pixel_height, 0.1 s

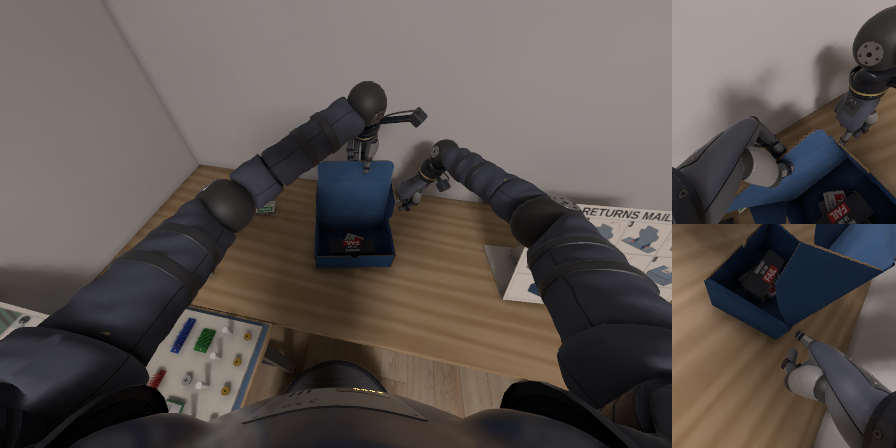R 265 587 516, 34 94 -6, -93 34 11, 0, tips 30 83 86, 27 144 96, 5 40 64, -9 38 59, -21 38 55. L 84 394 503, 1 99 -11, -11 -11 -99, 0, tips 14 -38 124, 18 -51 125, 5 -51 125, -13 -47 122, -27 -49 109. Base. Head -1 52. Camera 663, 0 79 61, 100 0 0

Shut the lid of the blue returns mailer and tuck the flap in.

R405213066494500501500t500500500i500502497m500500500r500500500l500500500 L365167268500500500500t501481493i501514494m499502499r501502499l500500500 B500500500
